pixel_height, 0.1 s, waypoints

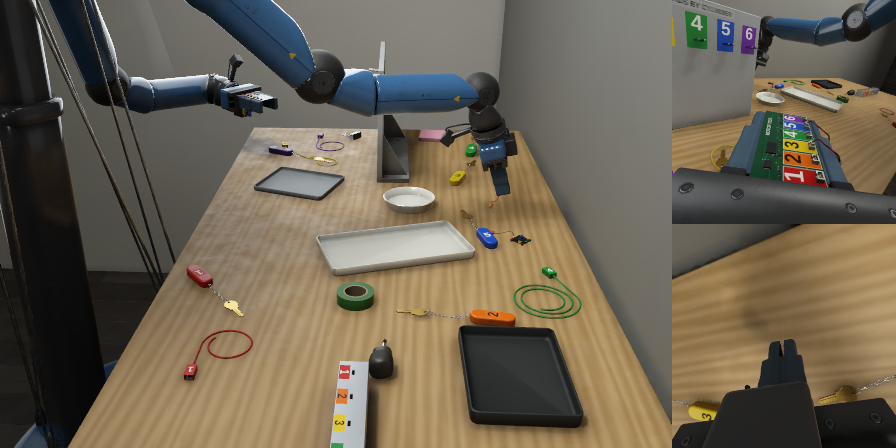R 342 568 1404, 30 94 12, -16 18 -97, 3. L -175 475 1720, 70 0 -72, -72 0 -70, 37. Base. Camera 617, 0 42 91, 100 1 0

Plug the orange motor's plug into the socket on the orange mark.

R505169074521504500497 L265104142500500500489 B500500500
